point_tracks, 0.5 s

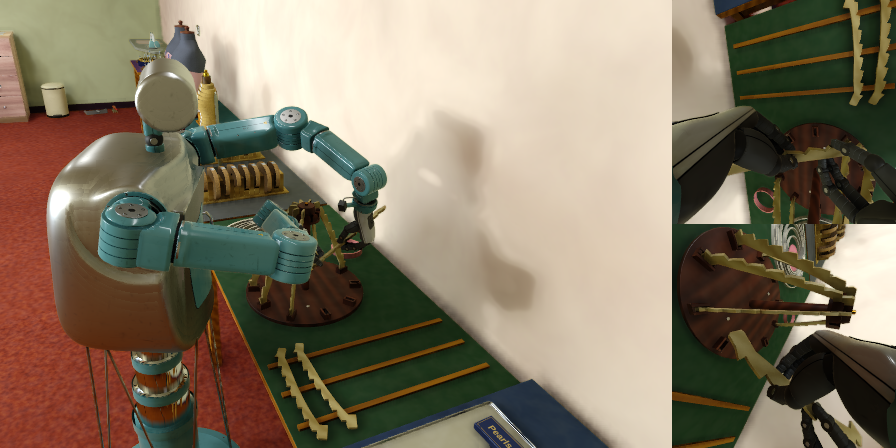R -48 99 1421, 67 70 24, -4 -29 96, 19, tips 16 29 124, 21 63 125, 4 64 125. L 21 52 1409, -64 39 66, -65 -73 -19, 3, tips 15 -38 125, 21 -56 126, 4 -55 126. Base. Camera 950, 4 -90 -44
0: (287.8, 228.6, 1.392)
1: (317.8, 261.1, 1.402)
2: (317.7, 256.1, 1.439)
3: (0.016, 0.029, 0.124)
4: (0.021, 0.063, 0.125)
5: (0.004, 0.064, 0.125)
10: (372.2, 224.7, 1.329)
11: (339.9, 238.7, 1.406)
12: (345.2, 244.7, 1.411)
13: (0.015, -0.038, 0.125)
14: (0.021, -0.056, 0.126)
15: (0.004, -0.055, 0.126)
base: (0.000, 0.000, 0.000)

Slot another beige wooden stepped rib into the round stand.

0: (287.5, 228.2, 1.392)
1: (317.5, 260.8, 1.400)
2: (317.4, 255.6, 1.440)
3: (0.016, 0.028, 0.124)
4: (0.021, 0.064, 0.125)
5: (0.004, 0.065, 0.125)
10: (372.2, 224.7, 1.329)
11: (340.2, 239.1, 1.407)
12: (344.9, 244.3, 1.411)
13: (0.015, -0.043, 0.123)
14: (0.021, -0.054, 0.125)
15: (0.004, -0.054, 0.125)
